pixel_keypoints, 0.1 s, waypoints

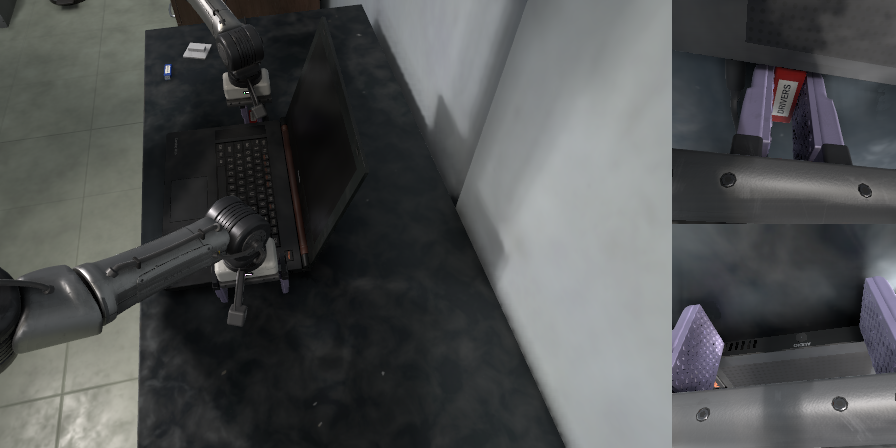R -143 107 821, 0 58 82, -98 14 -10, 94. L -189 -248 1070, 0 56 83, -98 14 -10, 17. Base. Camera 755, 0 -58 -82

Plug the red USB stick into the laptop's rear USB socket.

R407530507450577506385591507 L408276491412343492421341490 B500500500
